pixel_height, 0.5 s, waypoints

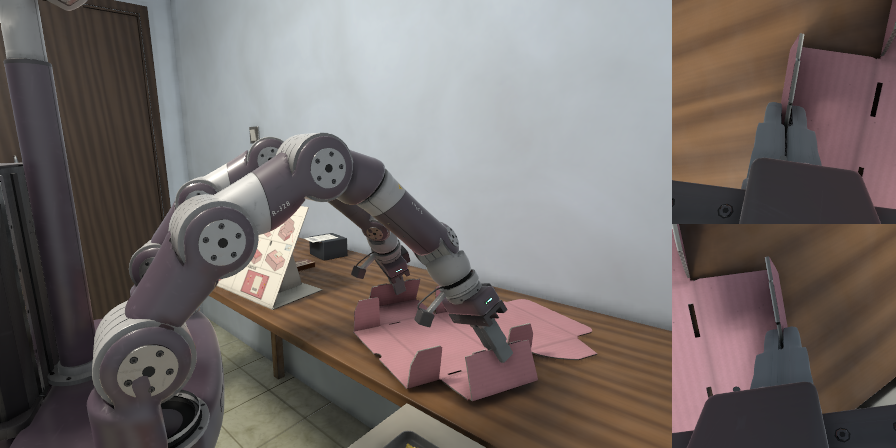R 279 371 636, 50 86 -13, 35 -34 -87, 2. L 149 371 965, 27 85 45, 35 34 -87, 6. Base. Camera 446, -1 20 98, 100 3 0

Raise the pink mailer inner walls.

R485319118500500500530 L405274118499500500526 B500500500
